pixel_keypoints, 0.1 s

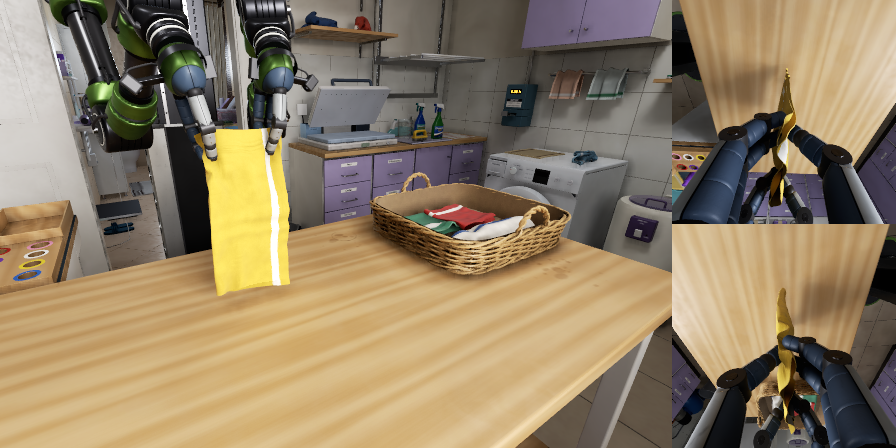R -204 -120 560, 18 89 43, -53 -28 80, 0, tips 0 -5 147, 12 7 148, -12 6 148. L -117 -140 609, -12 96 26, 52 28 -81, 0, tips 0 6 147, 12 -5 148, -12 -5 147. Base. Camera 1263, 0 -93 -36

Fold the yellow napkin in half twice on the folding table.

R348250450377377454373375462t500519490i500484492m500485493 L444254456440370461435368462t500481490i500517492m500514493 B500500500
